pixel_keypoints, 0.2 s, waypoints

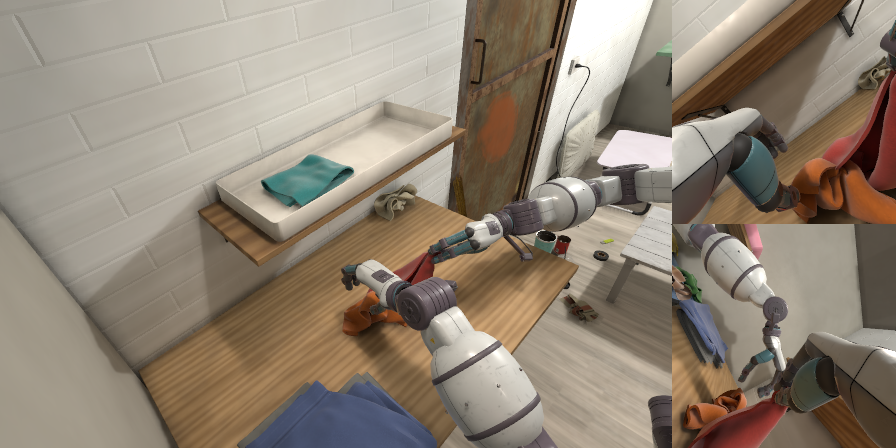R 257 79 938, -84 42 35, -44 -14 -89, 0, tips 22 50 154, 31 63 155, 7 62 154. L 71 177 927, -21 55 81, 59 73 -35, 60, tips 21 -18 153, 30 -98 155, 6 -99 154. Base. Camera 844, -11 -78 -61

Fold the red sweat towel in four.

R645508495601540497599539498t504537483i497476488m500489494 L542573500538626499517584501t500500500i500500500m500500500 B500500500
